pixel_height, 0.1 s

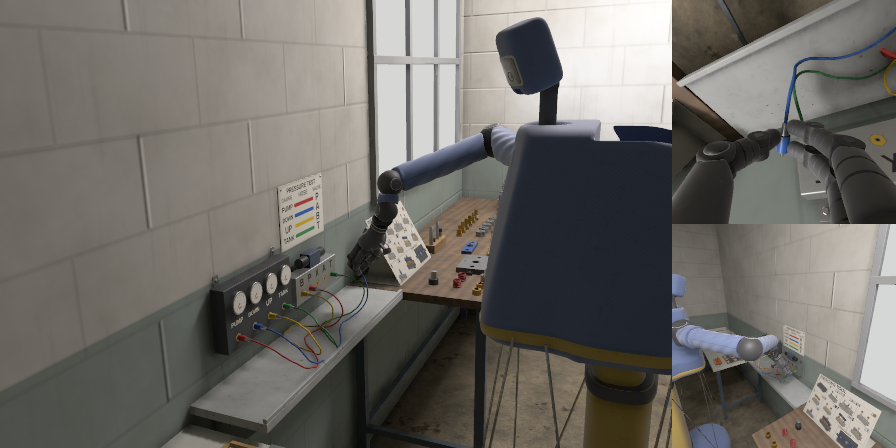R 63 682 2103, -35 87 35, -77 -6 -63, 7, tips 0 -15 175, 15 13 178, -15 15 177. Base. Camera 841, -1 24 97, 100 4 0

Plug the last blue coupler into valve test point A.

R354267163493479483493t500532482i500475488m500475488 B500500500
